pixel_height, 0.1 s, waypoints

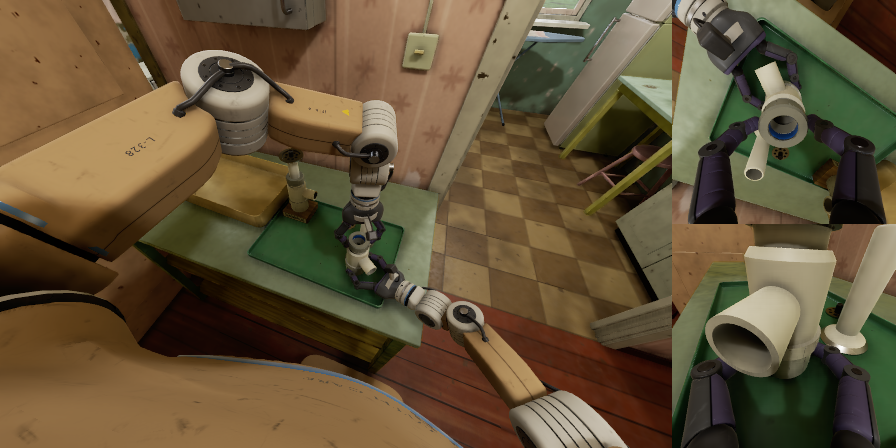R 64 599 338, -71 26 66, 68 0 73, 53, tips 0 -34 145, 0 35 146. L 60 482 339, 0 100 0, -98 0 -18, 50, tips 0 32 145, 0 -34 146. Base. Head 21 50. Camera 625, 0 77 64, 100 0 0

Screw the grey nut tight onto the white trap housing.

R357264025500500501486t500536486i500449475 L358240143500559500486t500465485i500551475 B500499500 E499500
